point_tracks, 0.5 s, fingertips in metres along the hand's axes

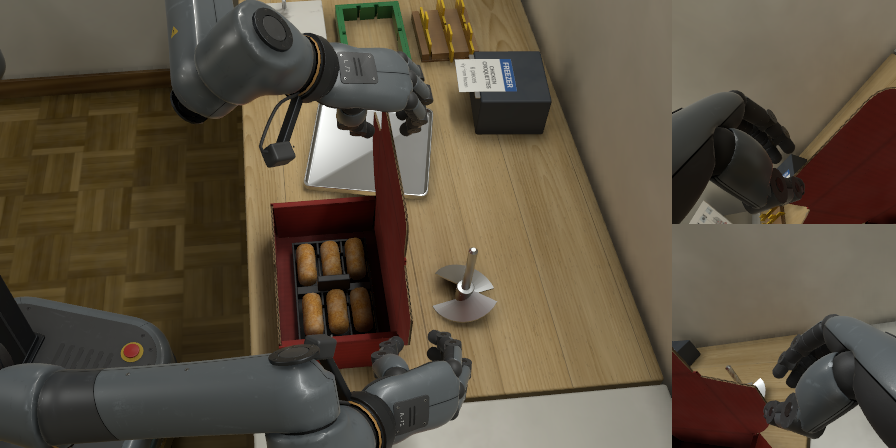R 86 132 877, 1 -28 96, 100 1 0, 25, tips 17 26 123, 25 68 125, 6 68 125, -15 69 121. L 55 -111 906, 15 26 95, -97 20 9, 26, tips 17 -26 124, 25 -68 124, 6 -68 125, -14 -68 121. Base. Camera 1774, -1 -61 -79
0: (426.5, 401.3, 0.762)
1: (394.2, 345.9, 0.877)
2: (436.2, 346.3, 0.877)
3 thumb: (0.017, 0.026, 0.123)
4 index: (0.025, 0.068, 0.125)
5 middle: (0.006, 0.068, 0.125)
6 ring: (-0.015, 0.069, 0.121)
10: (373.6, 76.2, 0.791)
11: (364.2, 127.6, 0.908)
12: (404.9, 118.6, 0.904)
13 thumb: (0.017, -0.026, 0.124)
14 index: (0.025, -0.068, 0.124)
15 middle: (0.006, -0.068, 0.125)
16 ring: (-0.014, -0.068, 0.121)
base: (0.000, 0.000, 0.000)

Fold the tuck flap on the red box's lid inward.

0: (427.5, 399.8, 0.765)
1: (395.0, 344.8, 0.880)
2: (437.3, 345.2, 0.880)
3 thumb: (0.017, 0.025, 0.124)
10: (380.6, 76.0, 0.796)
11: (373.0, 132.3, 0.911)
12: (413.4, 123.3, 0.906)
13 thumb: (0.017, -0.025, 0.124)
16 ring: (-0.015, -0.068, 0.121)
